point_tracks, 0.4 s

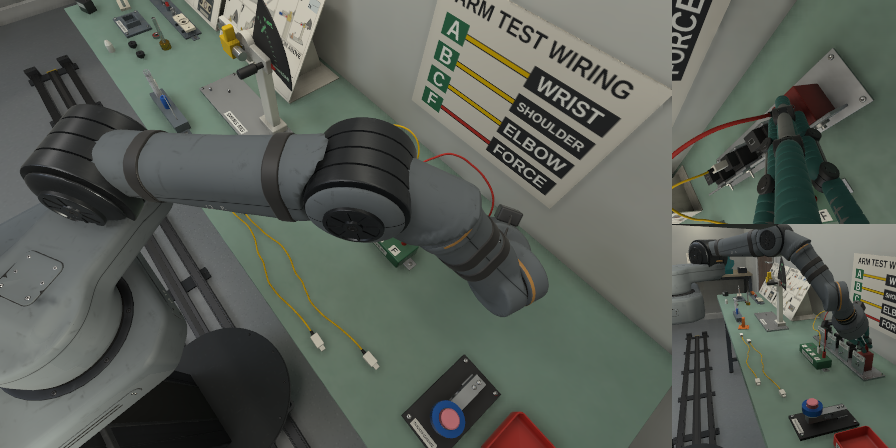R 298 11 687, 31 -19 93, 63 78 -6, 15. Base. Camera 706, 1 -49 -87
0: (487.5, 242.4, 0.575)
1: (475.7, 221.7, 0.688)
2: (486.8, 234.9, 0.686)
base: (0.000, 0.000, 0.000)

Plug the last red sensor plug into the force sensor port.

0: (487.0, 242.7, 0.578)
1: (477.4, 225.4, 0.690)
2: (483.7, 233.0, 0.689)
